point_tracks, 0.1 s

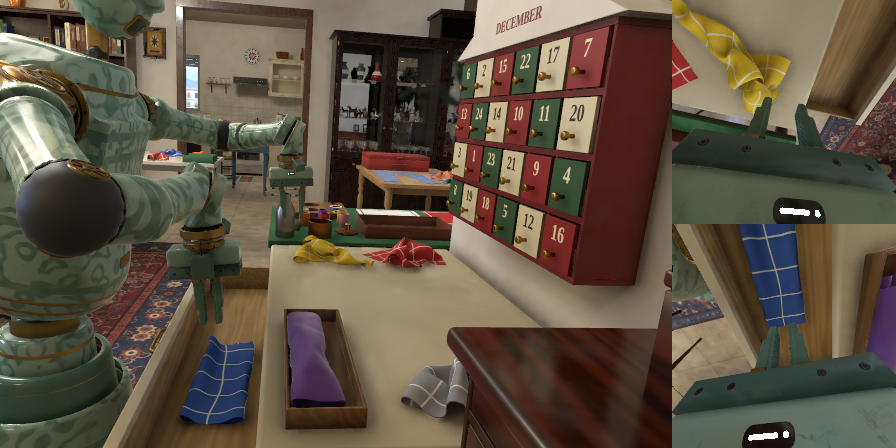R -207 152 797, 3 98 22, 99 -6 10, 14. L -114 -29 1271, 2 98 21, -99 4 -9, 34. Base. Camera 1118, 6 -98 -21
0: (203.3, 244.6, 0.771)
1: (199.4, 315.3, 0.795)
2: (220.5, 313.7, 0.799)
10: (290.1, 166.5, 1.245)
11: (281.6, 212.4, 1.268)
12: (301.9, 211.6, 1.273)
base: (0.000, 0.000, 0.000)

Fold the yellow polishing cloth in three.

0: (203.4, 244.6, 0.771)
1: (199.5, 315.4, 0.795)
2: (220.6, 313.8, 0.799)
10: (289.3, 167.0, 1.233)
11: (280.7, 213.3, 1.256)
12: (301.3, 212.6, 1.261)
base: (0.002, 0.010, 0.001)
